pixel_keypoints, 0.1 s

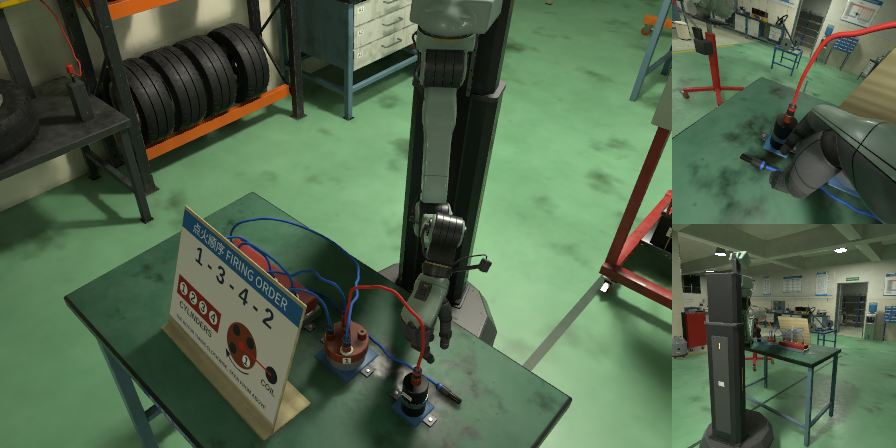R 221 275 1263, 24 87 42, -70 46 -54, 18, tips 19 30 149, 20 82 150, 8 52 89, -13 48 80. Base. Camera 1920, -1 -77 -64

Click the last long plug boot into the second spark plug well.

R589638504604696503594712503t500500500i500499500m500499500r500500499
